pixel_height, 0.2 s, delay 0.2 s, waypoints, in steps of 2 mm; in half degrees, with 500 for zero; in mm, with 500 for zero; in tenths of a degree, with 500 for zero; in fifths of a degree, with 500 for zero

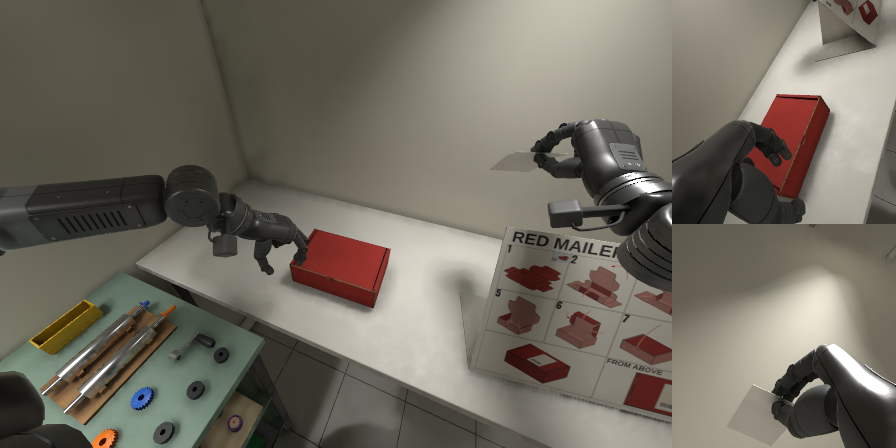R 342 187 396, 2 49 87, 11 -87 49, 0, tips 15 41 123, 23 52 125, 6 53 125, -10 43 56, -22 41 51. L -111 401 346, 1 100 0, -87 0 -49, 47, tips 15 -16 125, 24 -78 125, 6 -78 125, -10 -40 66, -21 -39 59. Base. Head 16 38. Camera 1388, -1 65 76, 100 1 0

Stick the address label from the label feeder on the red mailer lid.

R543153600499501501500t501508498i499495498m499497498r500500500l500500500 L284262494500500500499t500500500i500501500m500501500r500500499l500500500 B500501500
